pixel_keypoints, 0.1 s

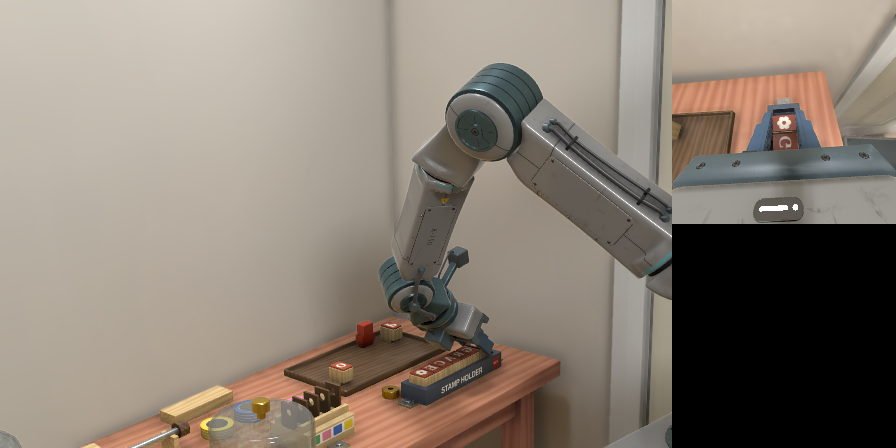R 223 189 1761, 54 46 70, 74 14 -66, 30. Camera 686, -3 -97 -25

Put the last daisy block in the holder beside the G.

R601632501632676495643680506
